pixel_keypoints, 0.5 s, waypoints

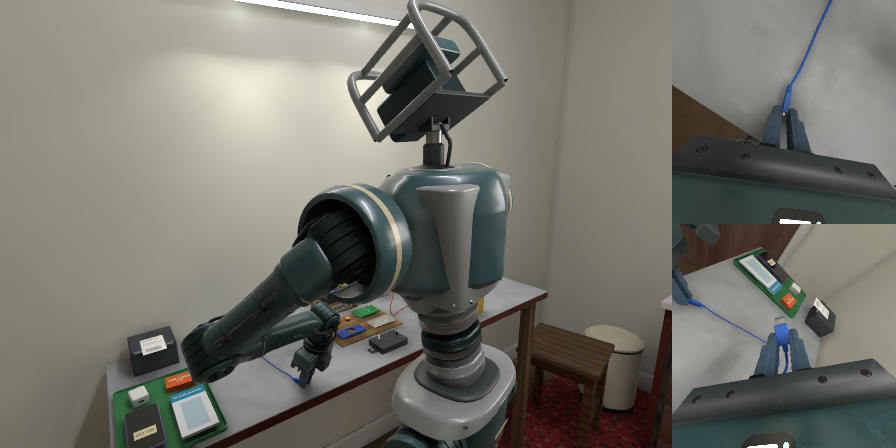R -152 202 1113, -68 61 -41, -69 -72 7, 16. L -81 408 967, -25 88 40, 55 -22 81, 10. Base. Camera 629, -4 -97 -23

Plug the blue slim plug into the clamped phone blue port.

R480553505454596510449588509 L478669494470718491465725500 B500500500
